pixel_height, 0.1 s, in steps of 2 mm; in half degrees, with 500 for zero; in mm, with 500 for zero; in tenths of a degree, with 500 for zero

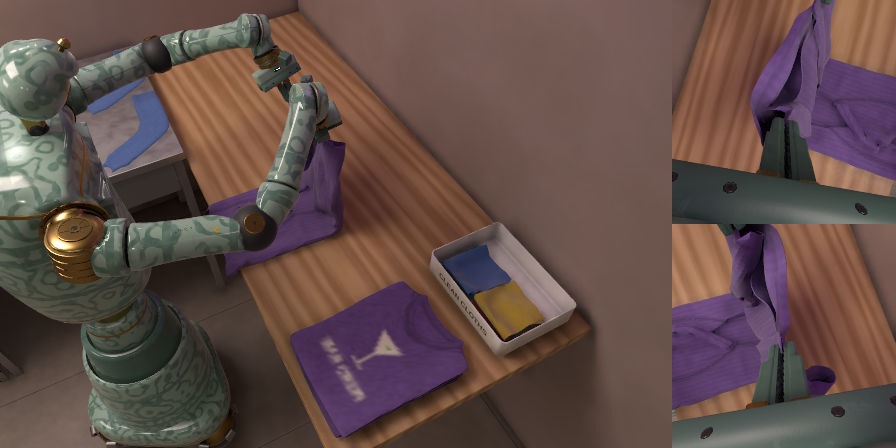R -65 872 1015, 7 87 49, 92 -25 31, 3. L -137 874 1147, 42 88 -24, -82 24 -52, 3. Base. Camera 1984, -3 77 64, 100 3 0

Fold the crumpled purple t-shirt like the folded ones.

R319136555501501499497 L293104554500500498502 B500500500
